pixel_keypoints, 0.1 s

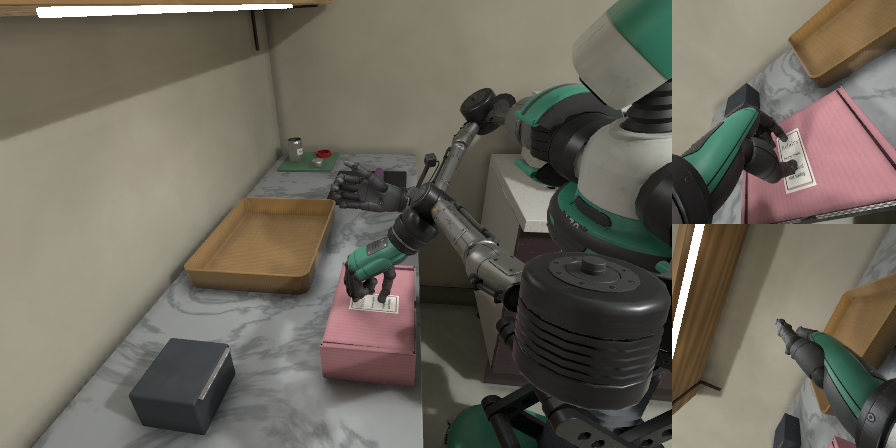R 22 -77 854, -72 8 -69, -68 -31 67, 0, tips 64 96 80, 23 80 105, 5 84 111, -13 78 105, -32 68 91. L 59 134 730, 2 87 48, 100 1 -5, 20, tips 14 -21 125, 15 -68 125, 6 -44 73, -9 -40 65, -21 -39 59. Base. Camera 564, -5 -87 -48

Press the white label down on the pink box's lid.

R544445500512448500506445500t500500501i500501500m500500500r500500500l500500500 L529526503537608503519607502t501497500i500499500m500500501r500500500l500500501 B500500500
